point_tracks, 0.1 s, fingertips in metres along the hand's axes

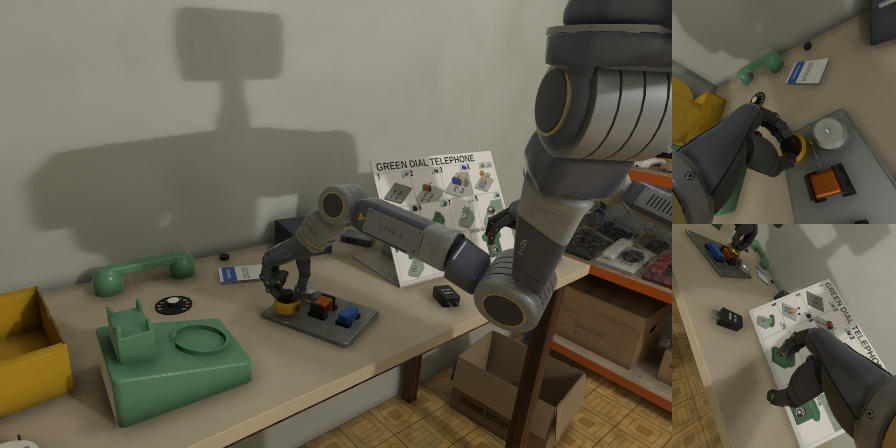R 391 46 1034, -25 77 59, -92 -39 11, 63, tips 14 7 125, 24 85 125, 6 86 126, -9 40 66, -21 39 59. L -96 134 899, -5 94 35, 92 18 -35, 24, tips 15 -27 124, 24 -67 125, 6 -66 125, -10 -40 66, -22 -39 59. Base. Camera 489, 5 -94 -34
0: (534.7, 201.3, 0.963)
1: (525.2, 250.6, 1.029)
2: (490.1, 236.3, 1.038)
3 thumb: (0.014, 0.007, 0.125)
4 index: (0.024, 0.085, 0.125)
5 middle: (0.006, 0.086, 0.126)
6 ring: (-0.009, 0.040, 0.066)
7 little: (-0.021, 0.039, 0.059)
10: (287.0, 234.5, 0.857)
11: (296.1, 293.6, 0.892)
12: (276.3, 288.4, 0.907)
13 thumb: (0.015, -0.027, 0.124)
14 index: (0.024, -0.067, 0.125)
15 middle: (0.006, -0.066, 0.125)
16 ring: (-0.010, -0.040, 0.066)
17 little: (-0.022, -0.039, 0.059)
base: (0.000, 0.000, 0.000)

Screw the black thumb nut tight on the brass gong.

0: (534.7, 201.4, 0.963)
1: (525.3, 250.8, 1.030)
2: (490.0, 236.4, 1.038)
3 thumb: (0.015, 0.007, 0.125)
4 index: (0.024, 0.086, 0.125)
6 ring: (-0.010, 0.040, 0.066)
7 little: (-0.021, 0.040, 0.060)
10: (287.8, 234.2, 0.860)
11: (296.1, 292.7, 0.896)
12: (277.4, 289.0, 0.906)
13 thumb: (0.015, -0.028, 0.124)
14 index: (0.024, -0.066, 0.125)
15 middle: (0.006, -0.065, 0.125)
17 little: (-0.021, -0.039, 0.059)
